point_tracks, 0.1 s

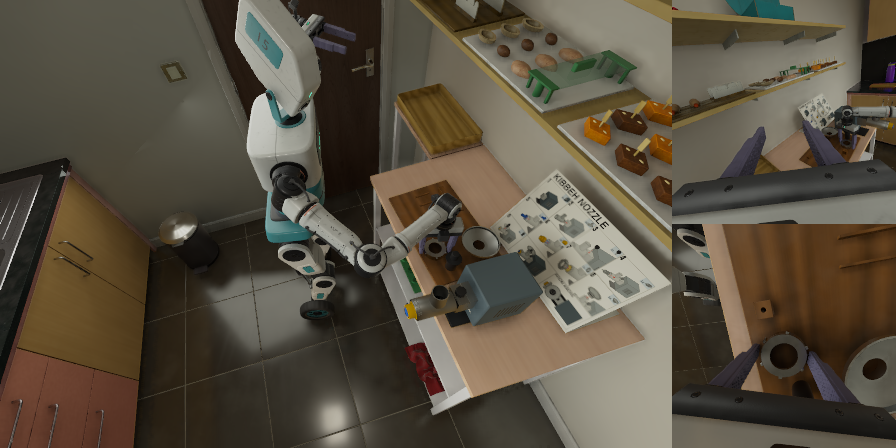R 365 91 1176, 10 57 82, 100 -5 -8, 90. L 40 -624 1100, 91 39 -17, -42 80 -43, 69. Base. Camera 1075, -10 -57 -82
0: (439.5, 229.9, 1.078)
1: (418.9, 248.5, 1.181)
2: (449.3, 247.1, 1.172)
10: (315.4, 32.2, 1.120)
11: (341.2, 49.5, 1.081)
12: (351.7, 35.1, 1.119)
base: (0.000, 0.000, 0.000)

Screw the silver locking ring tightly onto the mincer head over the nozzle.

0: (439.5, 229.9, 1.078)
1: (421.8, 248.4, 1.180)
2: (446.4, 247.2, 1.172)
